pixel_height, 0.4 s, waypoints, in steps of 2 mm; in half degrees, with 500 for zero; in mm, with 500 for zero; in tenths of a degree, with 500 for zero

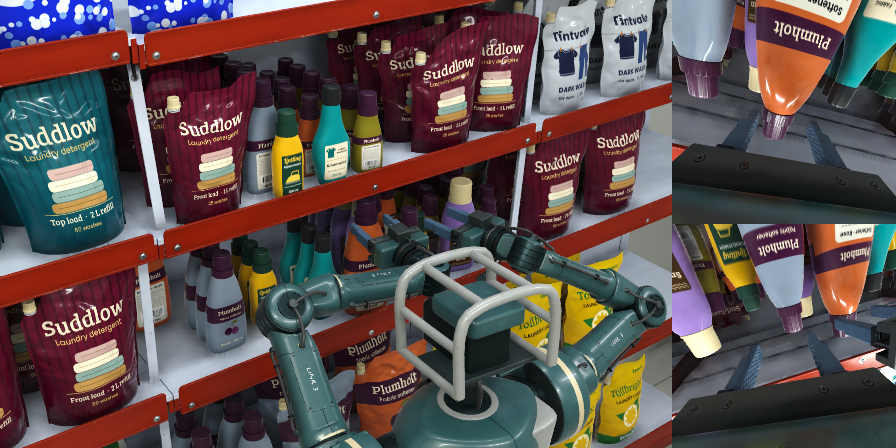R 221 868 1654, -71 0 71, -71 -1 -71, 64. L 76 859 1607, -51 -6 86, -86 1 -51, 67. Base. Camera 2121, 0 47 88, 100 0 0

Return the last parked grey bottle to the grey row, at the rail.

R435221624500490500500 L310249631500494499500 B500500500
